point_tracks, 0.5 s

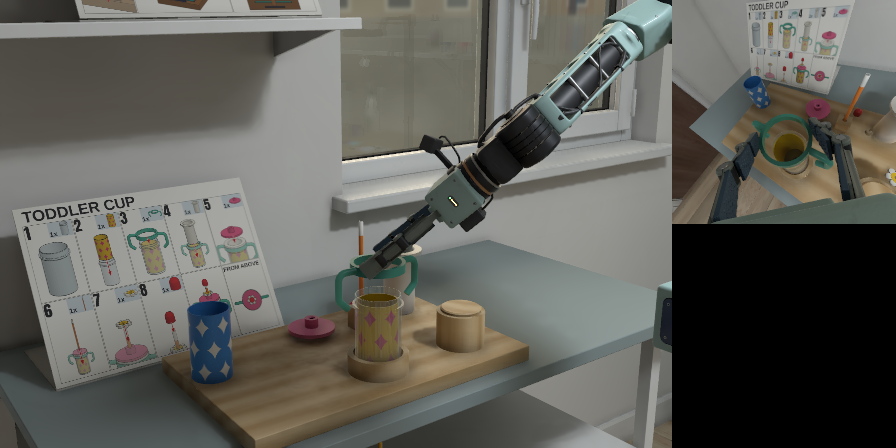R 66 49 1187, -71 61 36, 26 -26 93, 84. Camera 1362, -2 -97 -25
0: (439.2, 206.5, 1.143)
1: (371.7, 265.9, 1.138)
2: (385.8, 245.6, 1.235)

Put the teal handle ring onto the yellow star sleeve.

0: (439.7, 220.6, 1.150)
1: (372.7, 279.3, 1.146)
2: (386.2, 258.9, 1.240)
